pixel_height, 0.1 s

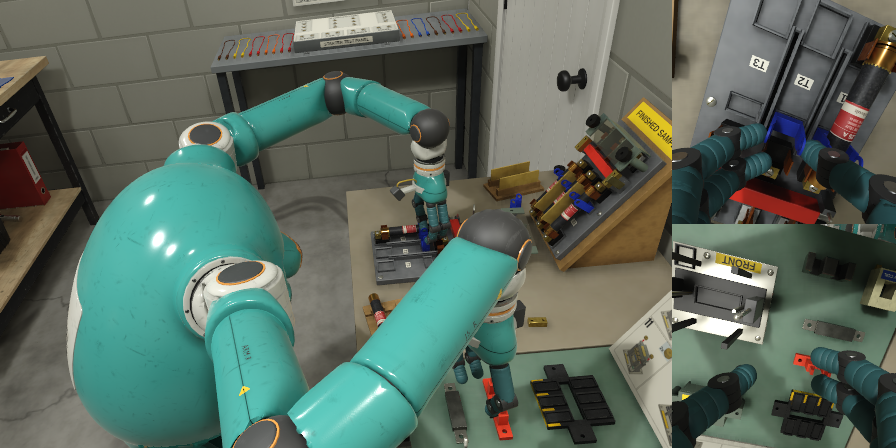R 120 598 440, -1 100 0, -30 0 96, 40, tips 0 -29 145, 12 28 146, -12 28 147. L 118 708 919, -2 100 -2, -34 1 94, 22, tips 0 21 145, 12 -21 147, -12 -16 146. Base. Camera 772, -6 59 81, 99 11 0

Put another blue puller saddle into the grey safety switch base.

R480380188500501500499t500500500i500500500m500500500 L427224078500501500502t500501500i500500500m500498500 B500500500
